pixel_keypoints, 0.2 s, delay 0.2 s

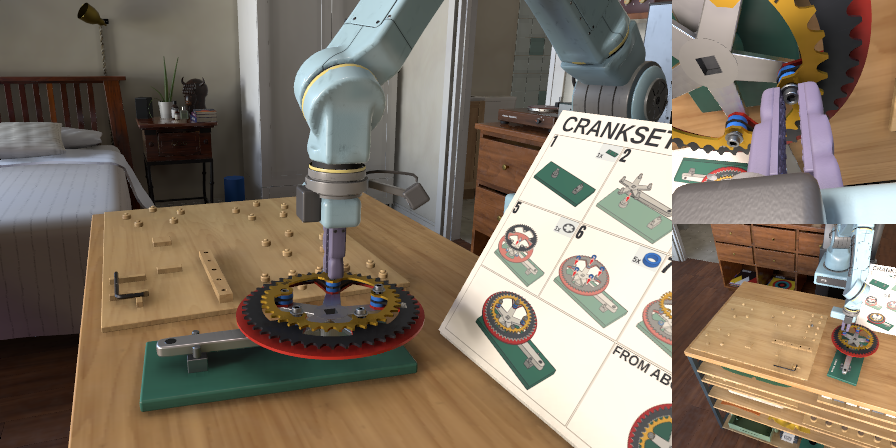R -2 49 659, -3 96 28, -30 -28 91, 9. Base. Camera 1156, 1 -96 -29

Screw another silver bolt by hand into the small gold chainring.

R496411499489566506500557497
